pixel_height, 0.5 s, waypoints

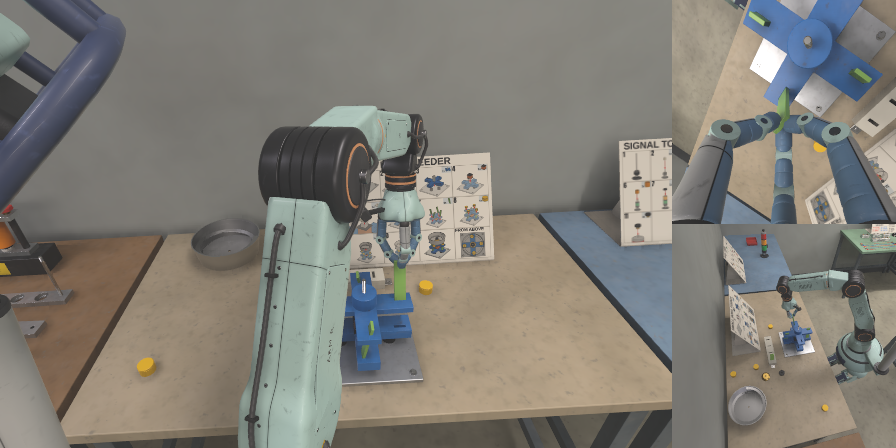R 108 508 642, 0 97 -26, -6 26 96, 3, tips 0 -12 146, 6 4 144, -8 4 145. Base. Camera 718, -3 54 84, 100 5 0

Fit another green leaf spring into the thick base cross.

R399280161500500500497t500516491i496489495m503491496 B501500500
